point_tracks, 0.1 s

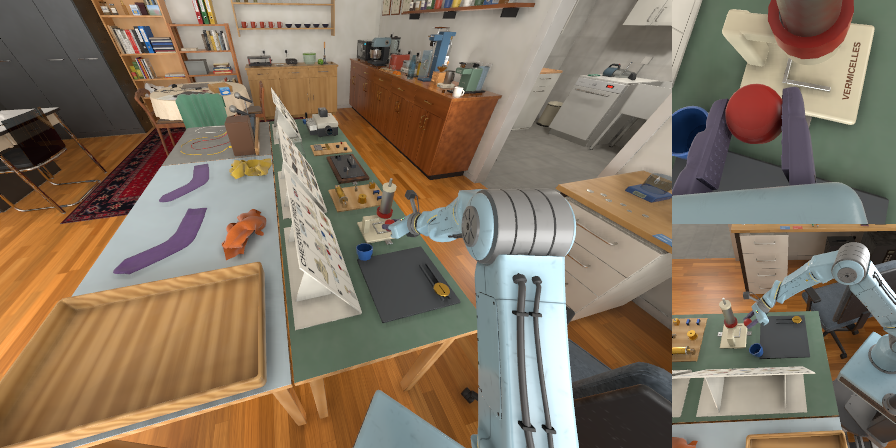R 203 -6 785, -49 -5 87, 81 -38 44, 36. Base. Camera 1425, 0 -74 -67
0: (421.2, 222.8, 0.681)
1: (387.2, 224.3, 0.773)
2: (398.4, 218.2, 0.797)
base: (0.000, 0.000, 0.000)

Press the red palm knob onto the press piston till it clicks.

0: (426.6, 207.4, 0.658)
1: (394.0, 209.3, 0.756)
2: (398.0, 207.1, 0.765)
